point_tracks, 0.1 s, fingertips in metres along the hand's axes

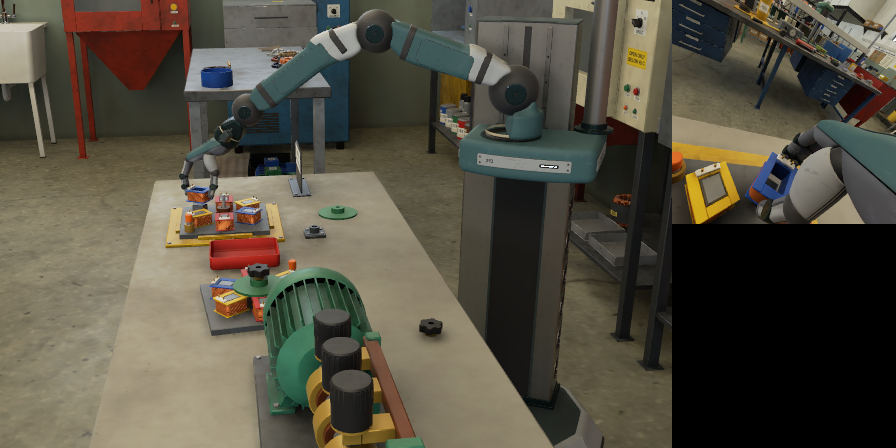R -335 -81 2034, -7 99 14, -93 -12 36, 47, tips 15 14 124, 21 76 125, 4 77 126. Base. Camera 681, -1 -94 -33
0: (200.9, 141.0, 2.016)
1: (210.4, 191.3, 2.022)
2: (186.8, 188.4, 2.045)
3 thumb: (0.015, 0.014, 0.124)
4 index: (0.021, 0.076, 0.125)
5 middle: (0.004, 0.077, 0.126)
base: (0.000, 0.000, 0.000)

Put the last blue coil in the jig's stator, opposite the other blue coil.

0: (200.9, 141.8, 2.017)
1: (207.8, 191.8, 2.025)
2: (189.3, 189.6, 2.044)
3 thumb: (0.016, 0.032, 0.122)
4 index: (0.021, 0.065, 0.123)
5 middle: (0.004, 0.071, 0.124)
